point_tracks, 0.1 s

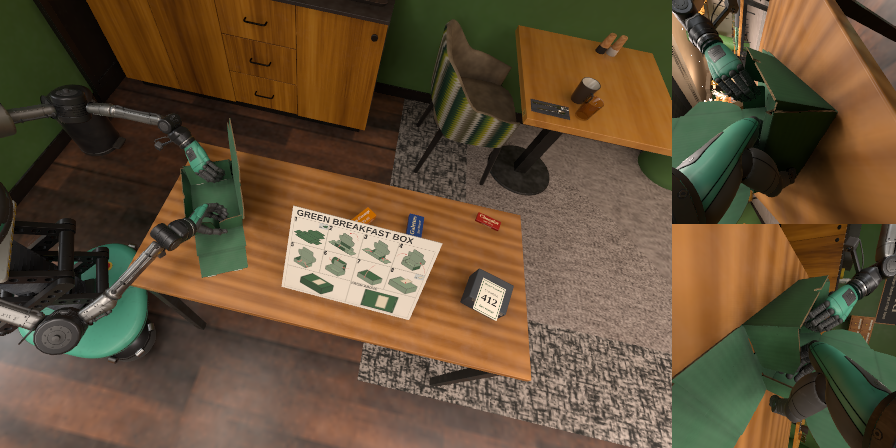R -379 1 1127, 67 20 72, -32 -79 52, 34, tips 15 22 124, 21 71 125, 4 71 125, -12 72 121, -27 74 109. L -440 -189 1246, 52 25 81, -23 -88 42, 29, tips 15 -28 123, 20 -74 125, 4 -70 125, -13 -67 122, -27 -69 109. Base. Camera 1065, 9 -48 -87
0: (186.0, 215.6, 1.041)
1: (222.5, 229.9, 1.113)
2: (220.2, 217.0, 1.141)
3: (0.015, 0.022, 0.124)
4: (0.021, 0.071, 0.125)
5: (0.004, 0.071, 0.125)
6: (-0.012, 0.072, 0.121)
7: (-0.027, 0.074, 0.109)
10: (187.3, 158.6, 1.149)
11: (215.4, 166.4, 1.256)
12: (216.5, 177.2, 1.236)
13: (0.015, -0.028, 0.123)
14: (0.020, -0.074, 0.125)
15: (0.004, -0.070, 0.125)
16: (-0.013, -0.067, 0.122)
17: (-0.027, -0.069, 0.109)
base: (0.000, 0.000, 0.000)

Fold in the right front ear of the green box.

0: (186.4, 216.0, 1.043)
1: (222.8, 230.2, 1.116)
2: (220.4, 217.5, 1.143)
3: (0.015, 0.023, 0.124)
4: (0.021, 0.070, 0.125)
5: (0.004, 0.070, 0.125)
6: (-0.012, 0.071, 0.121)
7: (-0.027, 0.072, 0.109)
10: (187.6, 158.9, 1.150)
11: (215.7, 168.3, 1.255)
12: (216.5, 175.9, 1.241)
13: (0.020, -0.055, 0.113)
14: (0.021, -0.058, 0.121)
15: (0.005, -0.059, 0.122)
16: (-0.013, -0.068, 0.122)
